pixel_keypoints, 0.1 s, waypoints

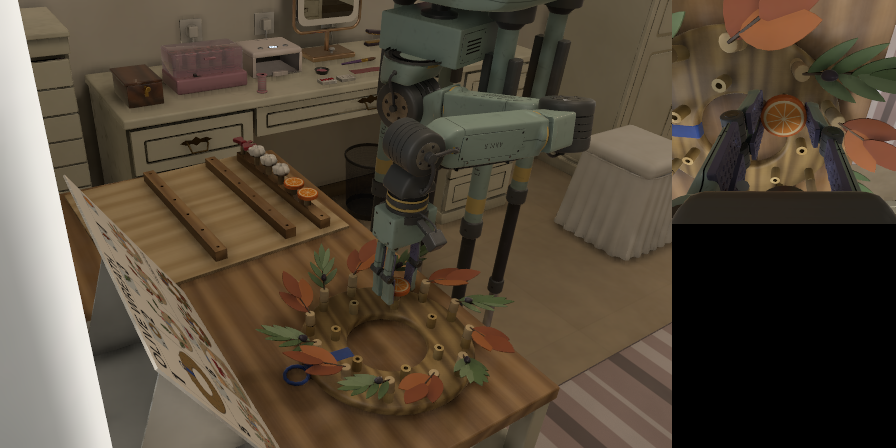R 100 98 1005, -5 85 52, 84 -25 47, 41. Base. Camera 672, 5 -85 -52

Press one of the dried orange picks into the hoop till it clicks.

R567496501546596503571581499 B500500500
